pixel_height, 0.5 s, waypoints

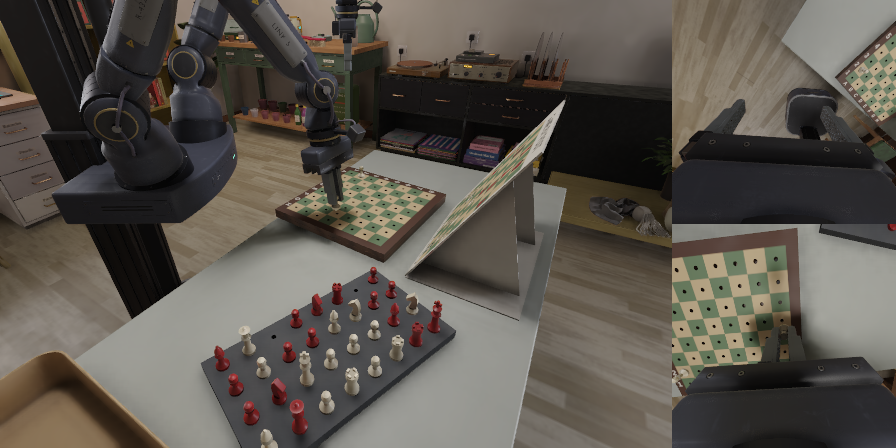R -10 371 678, 14 98 -11, -61 0 -79, 11. L 31 179 1185, 0 100 0, -2 0 -100, 110. Base. Camera 468, -1 55 84, 100 2 0

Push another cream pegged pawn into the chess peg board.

R353170094500500500489 L347062289 B500500500
